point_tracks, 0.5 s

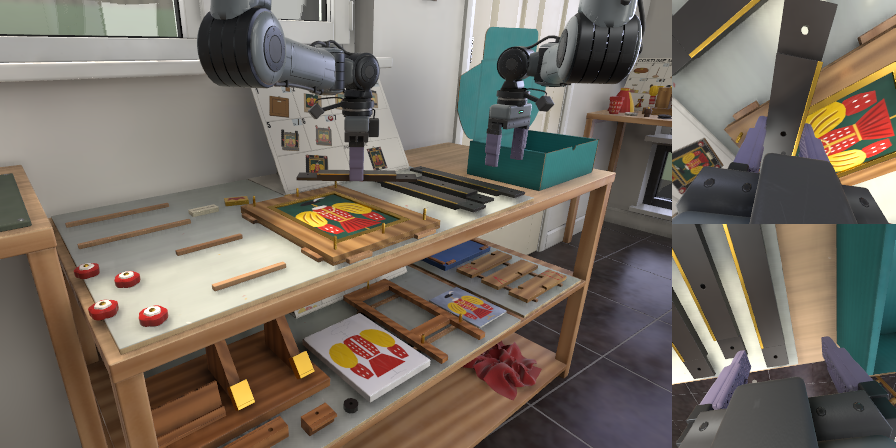R 398 -157 1040, 1 93 36, 79 -23 57, 94. L 45 -114 964, 1 93 36, -7 36 -93, 44. Base. Camera 326, -1 -93 -36
0: (510.6, 104.1, 0.996)
1: (489.5, 160.1, 1.007)
2: (517.1, 153.1, 1.072)
10: (356.3, 114.9, 0.921)
11: (355.2, 174.7, 0.934)
12: (356.1, 167.4, 0.993)
base: (0.000, 0.000, 0.000)

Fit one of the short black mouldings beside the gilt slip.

0: (510.6, 104.2, 0.996)
1: (489.6, 160.2, 1.007)
2: (517.1, 153.1, 1.072)
10: (322.4, 116.6, 0.916)
11: (328.9, 175.4, 0.939)
12: (317.5, 170.3, 0.980)
